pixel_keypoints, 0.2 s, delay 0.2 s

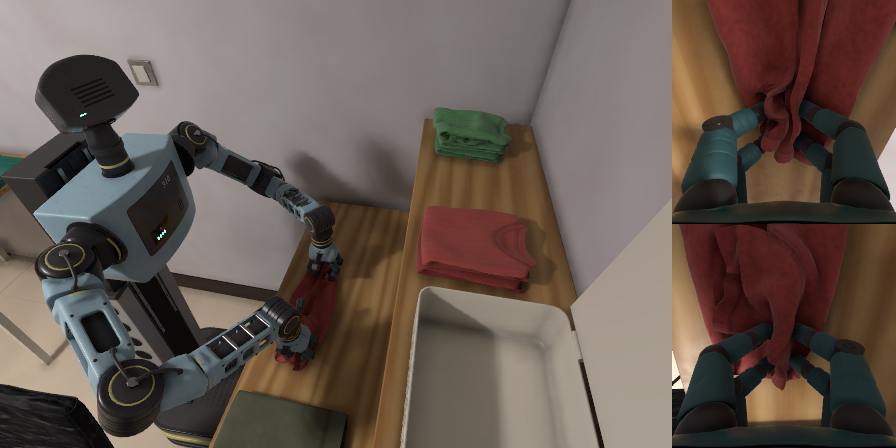R -94 328 985, 12 59 80, 97 12 -23, 15, tips 19 -18 130, 19 13 130, -19 13 129, -19 -14 130. L -30 151 1177, 7 74 67, -97 -11 23, 13, tips 19 16 130, 19 -13 129, -19 -14 130, -19 13 129. Base. Camera 921, -5 -74 -67

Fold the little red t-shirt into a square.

R454657492455680493471685492t500499501i500501501m500502501r500499501 L485526494483565495496568493t500501501i500498501m500498501r500502501 B500500500
